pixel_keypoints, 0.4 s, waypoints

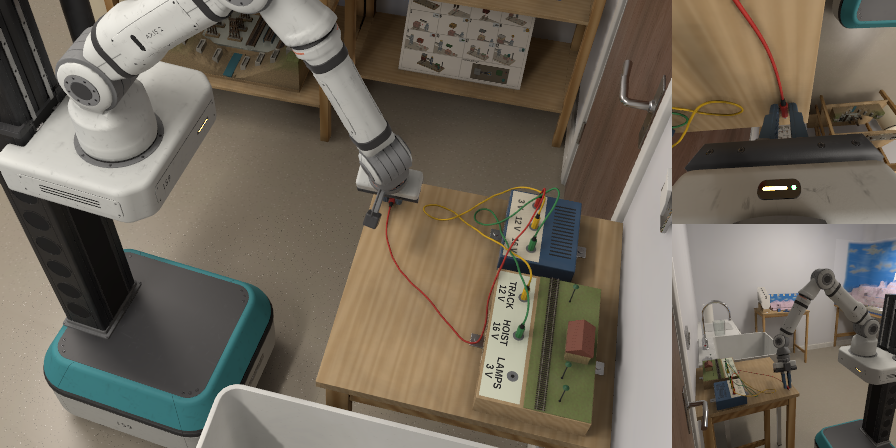R 107 -52 1517, 12 25 96, -96 -21 18, 14. Base. Camera 1175, 0 -62 -79

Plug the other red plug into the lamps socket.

R552429500560460501551456499 B500500500
